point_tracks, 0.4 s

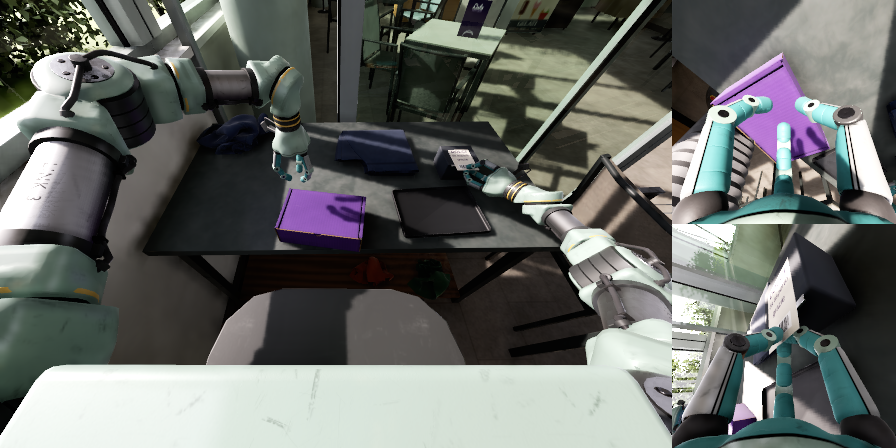R 463 -187 777, -39 -55 74, 0 80 60, 0, tips 0 -9 146, 5 3 145, -6 3 146. L -111 -144 644, 0 58 81, 15 -81 57, 31, tips 0 23 147, 20 -12 146, -20 -12 147. Base. Camera 1402, 0 -58 -82
0: (500.7, 183.9, 0.689)
1: (469.5, 166.5, 0.771)
2: (467.4, 171.9, 0.783)
3: (0.000, -0.009, 0.146)
4: (0.005, 0.003, 0.145)
5: (-0.006, 0.003, 0.146)
10: (289.5, 135.6, 0.546)
11: (298.4, 167.2, 0.659)
12: (294.1, 179.2, 0.630)
13: (0.000, 0.023, 0.147)
14: (0.020, -0.012, 0.146)
15: (-0.020, -0.012, 0.147)
base: (0.000, 0.000, 0.000)

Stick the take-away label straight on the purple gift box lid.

0: (501.8, 182.8, 0.685)
1: (470.4, 165.2, 0.767)
2: (468.2, 171.1, 0.780)
3: (0.000, 0.003, 0.140)
4: (-0.009, -0.005, 0.135)
5: (0.011, -0.006, 0.135)
10: (289.4, 135.6, 0.546)
11: (298.3, 167.2, 0.659)
12: (294.0, 179.2, 0.629)
13: (0.000, 0.023, 0.146)
14: (0.021, -0.012, 0.147)
15: (-0.020, -0.012, 0.146)
